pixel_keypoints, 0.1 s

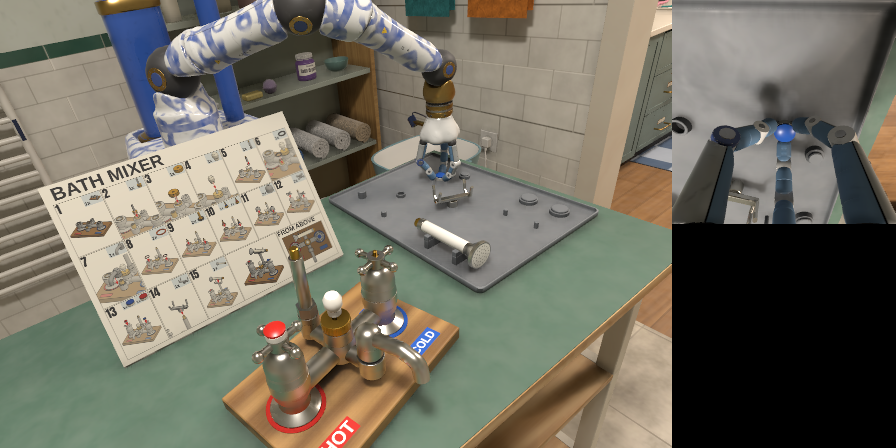R 255 -124 1055, 14 84 53, 99 -16 0, 21, tips 0 -18 147, 17 10 147, -16 9 147. Base. Camera 498, -13 -84 -52

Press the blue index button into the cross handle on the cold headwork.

R602352499597423499607420499t500507497i492495496m509495496 B500500500
